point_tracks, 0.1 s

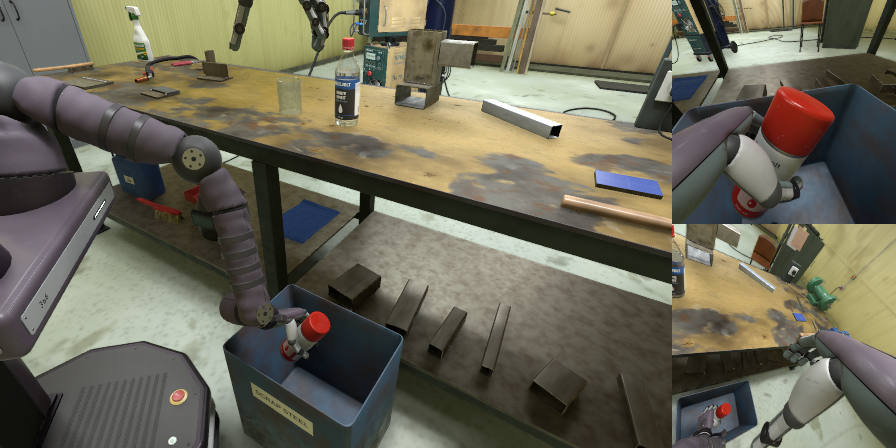R -99 -299 609, -1 84 55, 98 -11 18, 114, tips 15 -24 137, 21 109 141, 4 109 141, -13 110 136, -28 111 118. L -70 337 1011, 45 86 25, -45 46 -76, 30, tips 16 -15 138, 21 -58 139, 4 -62 141, -12 -73 136, -27 -77 121. Camera 1228, 1 -84 -55
0: (268.5, -48.3, 0.543)
1: (233.3, 42.7, 0.597)
2: (315.1, 41.0, 0.621)
3: (0.015, -0.024, 0.137)
4: (0.021, 0.109, 0.141)
5: (0.004, 0.109, 0.141)
6: (-0.013, 0.110, 0.136)
7: (-0.028, 0.111, 0.118)
10: (288.5, 311.1, 0.981)
11: (304.8, 352.6, 0.992)
12: (314.0, 339.6, 1.030)
13: (0.016, -0.015, 0.138)
14: (0.021, -0.058, 0.139)
15: (0.004, -0.062, 0.141)
16: (-0.012, -0.073, 0.136)
17: (-0.027, -0.077, 0.121)

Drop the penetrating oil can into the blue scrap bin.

0: (268.4, -48.3, 0.543)
1: (233.3, 42.7, 0.597)
2: (315.1, 40.9, 0.621)
10: (288.2, 307.3, 0.973)
11: (303.4, 350.9, 0.980)
12: (315.0, 334.6, 1.027)
13: (0.016, -0.007, 0.139)
14: (0.021, -0.071, 0.139)
15: (0.004, -0.075, 0.141)
16: (-0.012, -0.084, 0.136)
17: (-0.027, -0.085, 0.121)
